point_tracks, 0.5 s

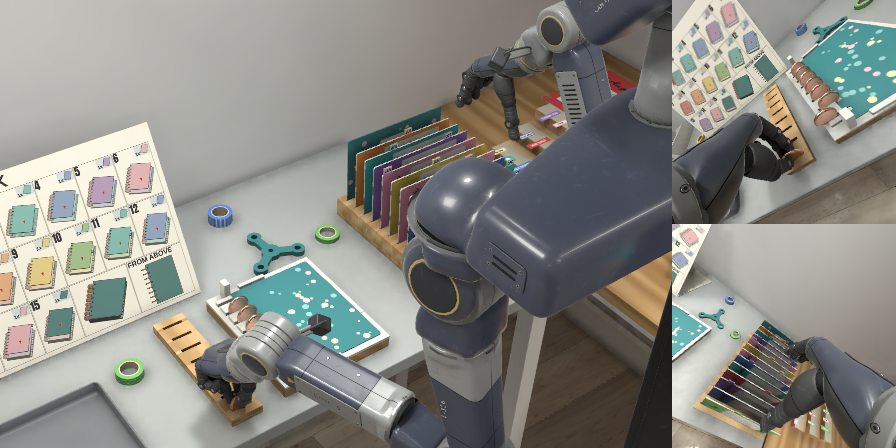R 238 -169 1711, -3 78 62, -59 -51 62, 96, tips 15 -12 123, 21 106 124, 4 106 125, -13 107 122, -28 104 102. L -146 256 1619, -3 78 62, 59 52 -62, 2, tips 15 -38 125, 24 -54 126, 7 -55 126, -10 -40 66, -21 -39 59. Base. Camera 2049, 3 -78 -62
0: (496.5, 47.2, 1.636)
1: (512.8, 132.0, 1.675)
2: (462.6, 98.6, 1.747)
3: (0.015, -0.012, 0.123)
4: (0.021, 0.106, 0.124)
5: (0.004, 0.106, 0.125)
6: (-0.013, 0.107, 0.122)
7: (-0.028, 0.104, 0.102)
10: (234.2, 337.5, 1.545)
11: (240.3, 400.1, 1.613)
12: (232.6, 391.2, 1.626)
13: (0.015, -0.038, 0.125)
14: (0.024, -0.054, 0.126)
15: (0.007, -0.055, 0.126)
16: (-0.010, -0.040, 0.066)
17: (-0.021, -0.039, 0.059)
base: (0.000, 0.000, 0.000)

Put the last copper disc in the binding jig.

0: (496.3, 47.2, 1.636)
1: (512.7, 132.0, 1.675)
2: (462.5, 98.5, 1.747)
10: (232.2, 310.9, 1.528)
11: (238.2, 375.0, 1.597)
12: (231.0, 366.8, 1.609)
13: (0.017, -0.056, 0.118)
14: (0.022, -0.045, 0.123)
15: (0.005, -0.046, 0.121)
16: (-0.010, -0.040, 0.060)
17: (-0.021, -0.039, 0.055)
